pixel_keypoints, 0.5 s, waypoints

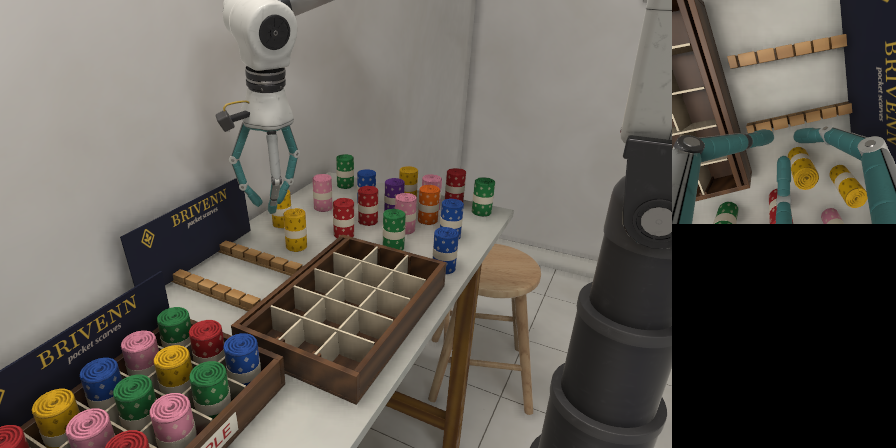R -115 -39 909, -4 83 55, -30 -54 79, 25, tips 0 -19 199, 17 9 199, -17 9 200. Base. Camera 531, -2 -89 -46

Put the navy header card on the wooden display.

R354361547366461551346445533t500500500i501500501m500500500 B500500500
